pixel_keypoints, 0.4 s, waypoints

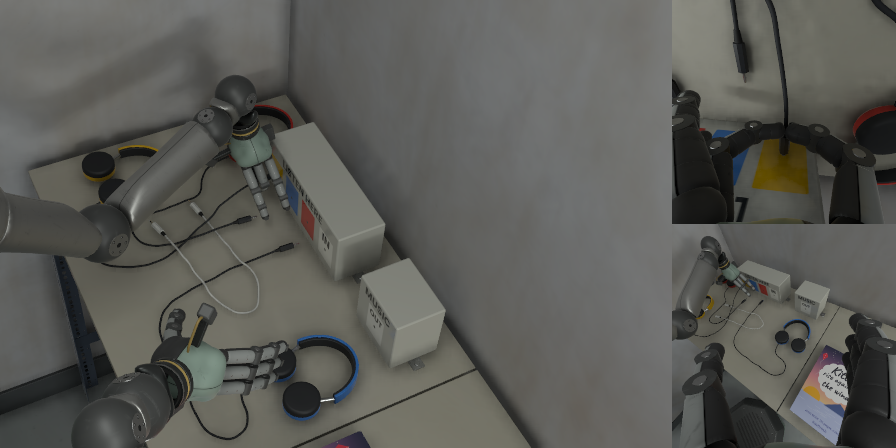R -147 154 1328, 33 -21 92, 89 38 -23, 126, tips 0 -75 145, 23 74 147, 0 74 147, -23 74 147. L -155 -84 2012, 12 65 75, -42 -65 63, 0, tips 0 11 129, 23 -88 140, 0 -6 131, -23 -87 140. Base. Camera 2374, 6 -65 -76

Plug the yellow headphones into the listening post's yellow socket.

R347719500342638500437706500 L414371500426428501429438501t500488492i500504502m500519487r500502501 B500501500
